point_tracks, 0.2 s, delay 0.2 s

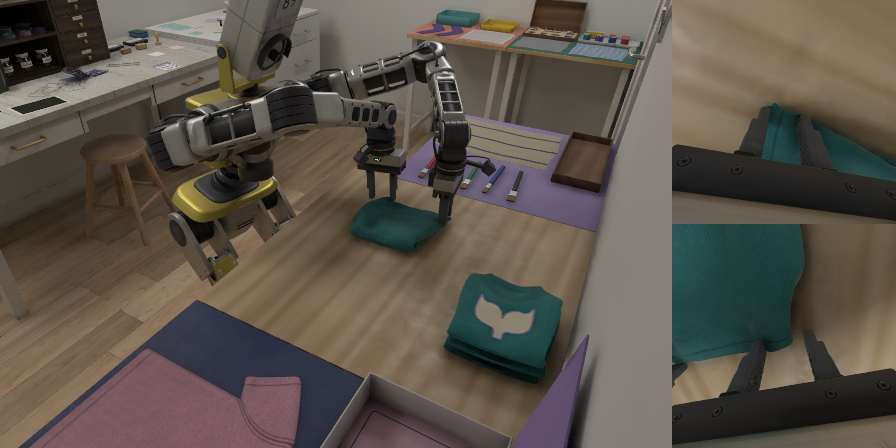R 118 -75 1237, 7 85 52, -90 -17 40, 45. L 264 -22 1183, 3 84 54, -42 50 -76, 33. Base. Camera 660, 1 -83 -56
0: (380.4, 149.6, 1.174)
1: (393.5, 195.5, 1.224)
2: (369.6, 191.7, 1.250)
10: (449.1, 169.4, 1.118)
11: (441.3, 219.4, 1.163)
12: (446.7, 208.7, 1.203)
base: (0.000, 0.000, 0.000)

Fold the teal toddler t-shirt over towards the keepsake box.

0: (377.1, 150.6, 1.179)
1: (391.8, 196.2, 1.226)
2: (367.9, 193.1, 1.254)
10: (449.1, 169.6, 1.118)
11: (441.4, 219.5, 1.163)
12: (446.7, 208.8, 1.203)
base: (0.000, 0.000, -0.001)
